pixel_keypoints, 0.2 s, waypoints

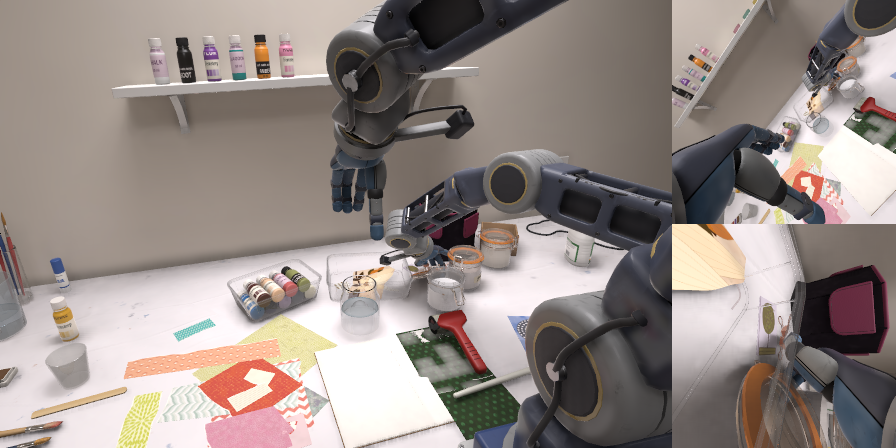R 272 143 1046, 45 88 16, 43 -37 82, 0, tips 46 77 57, 17 35 95, 4 35 94, -14 117 87. L 36 -9 510, 5 92 38, 22 36 -91, 81, tips 13 10 103, 18 -89 104, 3 -89 105, -11 -90 102. Camera 1286, -5 -92 -38

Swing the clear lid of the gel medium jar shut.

R582524494600587493602581494t500499500i499496499m500500499r499500500 L525345500540511500517470500
